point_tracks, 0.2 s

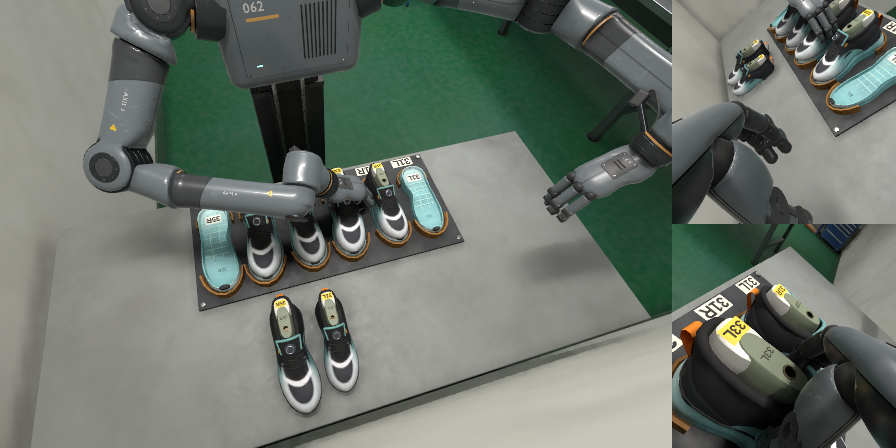R 27 -49 859, -1 49 87, 96 -25 15, 52, tips 17 10 124, 26 78 125, 6 79 125, -15 78 121. L 468 -53 678, 11 44 89, 93 -36 6, 59, tips 17 -8 124, 27 -84 125, 6 -84 125, -16 -85 121. Base. Camera 796, 1 -49 -87
0: (347.6, 174.7, 0.754)
1: (332.1, 207.0, 0.853)
2: (358.9, 200.2, 0.864)
3: (0.017, 0.010, 0.124)
4: (0.026, 0.078, 0.125)
5: (0.006, 0.079, 0.125)
6: (-0.015, 0.078, 0.121)
10: (604.8, 160.0, 0.572)
11: (586.6, 189.6, 0.681)
12: (551.4, 203.6, 0.676)
13: (0.017, -0.008, 0.124)
14: (0.027, -0.084, 0.125)
15: (0.006, -0.084, 0.125)
16: (-0.016, -0.085, 0.121)
base: (0.000, 0.000, 0.000)

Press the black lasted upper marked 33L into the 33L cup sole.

0: (347.3, 177.9, 0.766)
1: (334.8, 208.7, 0.866)
2: (355.7, 203.4, 0.875)
3: (0.020, 0.046, 0.116)
4: (0.024, 0.059, 0.121)
5: (0.006, 0.066, 0.122)
6: (-0.015, 0.071, 0.120)
10: (604.8, 159.7, 0.572)
11: (586.6, 189.4, 0.681)
12: (551.4, 203.4, 0.676)
13: (0.017, -0.009, 0.124)
